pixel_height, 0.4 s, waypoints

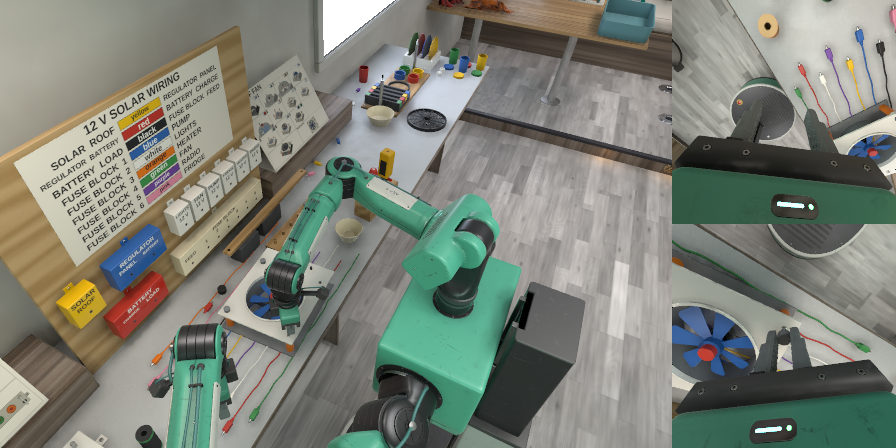R -112 1041 666, 0 100 0, 20 0 -98, 17. L -228 907 408, 0 100 -1, -36 1 93, 56. Base. Camera 1160, 1 70 71, 100 -1 0

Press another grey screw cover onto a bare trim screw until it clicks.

R288330099500500500483 L220398253 B500500500
